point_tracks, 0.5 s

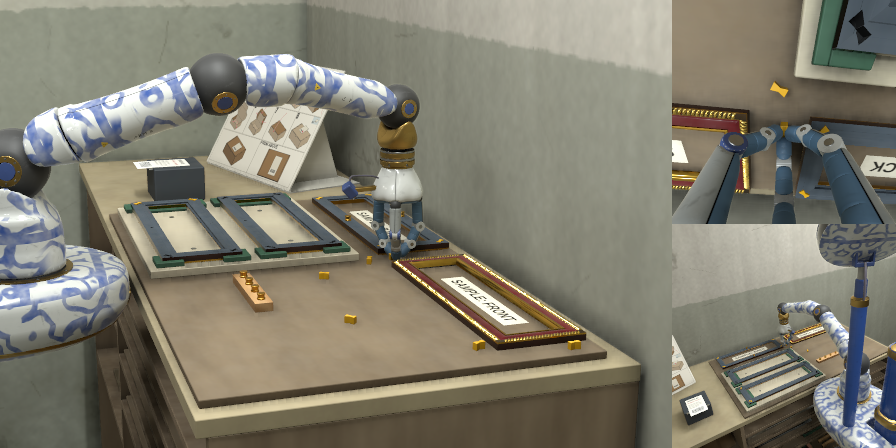R 106 45 1950, 1 97 25, 12 -25 96, 3, tips 0 -10 147, 7 6 147, -7 4 146. Base. Camera 554, 0 -97 -25
0: (396.3, 181.4, 1.920)
1: (395.4, 250.6, 1.939)
2: (396.3, 247.1, 1.961)
3: (0.000, -0.010, 0.147)
4: (0.007, 0.006, 0.147)
5: (-0.007, 0.004, 0.146)
base: (0.000, 0.000, 0.000)

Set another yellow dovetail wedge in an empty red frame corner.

0: (396.4, 177.0, 1.919)
1: (395.5, 246.0, 1.939)
2: (396.4, 243.0, 1.958)
3: (0.000, -0.005, 0.145)
4: (0.000, 0.000, 0.143)
5: (-0.003, 0.001, 0.143)
